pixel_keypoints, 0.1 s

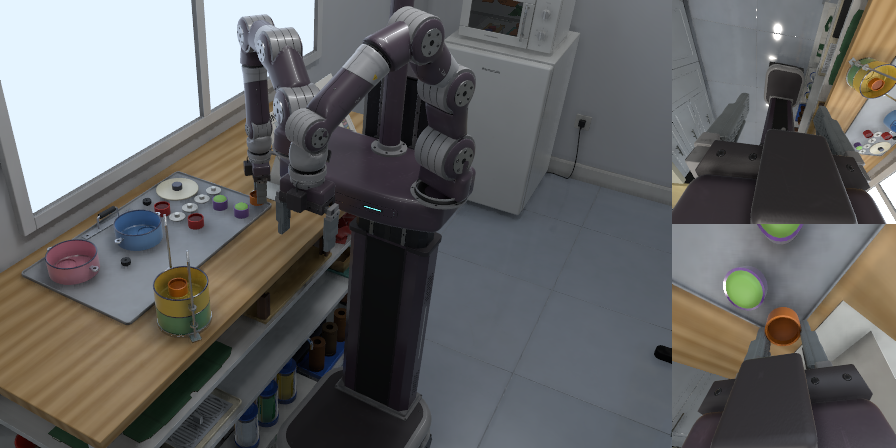R -227 -87 2114, -4 83 56, -24 -55 80, 44. L -57 20 1364, -4 83 56, -86 -32 41, 94. Base. Camera 1174, 4 -83 -56

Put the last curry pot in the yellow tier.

R422387487425448489421433486 L471435500446500500495528500
